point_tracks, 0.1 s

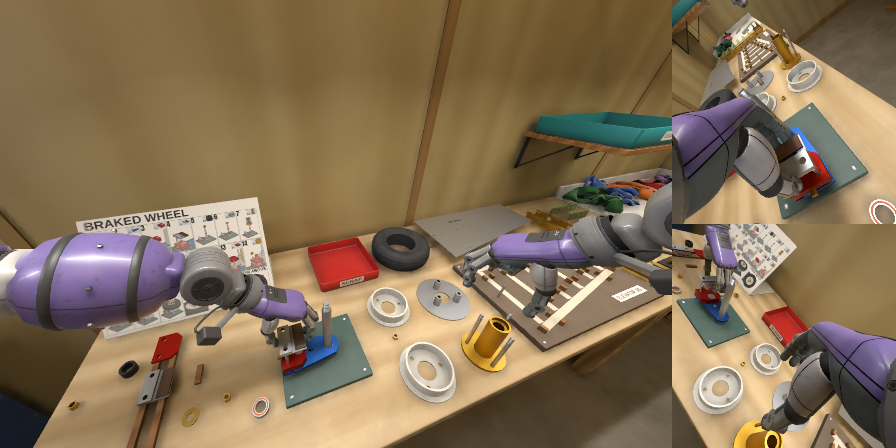R 276 117 381, 1 84 55, -68 -40 61, 74, tips 15 2 124, 24 91 125, 6 91 125, -10 40 66. L -92 233 462, 0 84 54, -95 16 -26, 47, tips 15 -15 125, 24 -77 126, 6 -77 126, -11 -42 56. Base. Head 1 33. Camera 1374, 0 -84 -54
0: (530.7, 235.1, 0.315)
1: (531.0, 309.6, 0.352)
2: (468.1, 276.9, 0.410)
3: (0.015, 0.002, 0.124)
4: (0.024, 0.091, 0.125)
5: (0.006, 0.091, 0.125)
6: (-0.010, 0.040, 0.066)
10: (283.2, 297.1, 0.398)
11: (273.9, 340.6, 0.454)
12: (306.5, 331.1, 0.471)
13: (0.015, -0.015, 0.125)
14: (0.024, -0.077, 0.126)
15: (0.006, -0.077, 0.126)
16: (-0.011, -0.042, 0.056)
base: (0.000, 0.000, 0.000)
head: (0.020, 0.573)

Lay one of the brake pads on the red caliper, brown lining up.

0: (530.9, 235.2, 0.315)
1: (531.3, 309.8, 0.352)
2: (468.2, 277.0, 0.410)
10: (283.6, 298.7, 0.397)
11: (277.6, 340.5, 0.456)
12: (302.9, 333.1, 0.470)
13: (0.016, -0.034, 0.122)
14: (0.023, -0.067, 0.124)
15: (0.006, -0.068, 0.124)
head: (0.022, 0.570)
